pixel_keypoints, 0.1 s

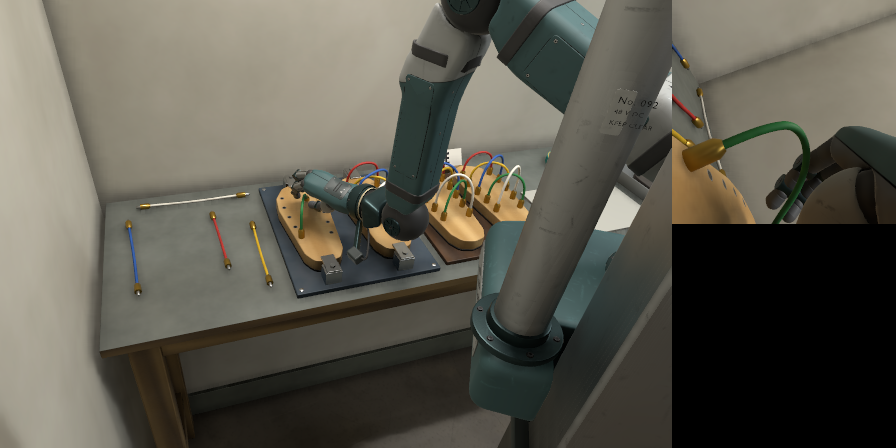R -57 -50 970, -38 12 92, -71 -67 -21, 19, tips 15 30 124, 22 63 126, 4 64 125. Base. Camera 612, 6 -79 -61

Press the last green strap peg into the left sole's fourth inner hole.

R492442500476468499464451501t500504500i500497500m500496499 B500500500
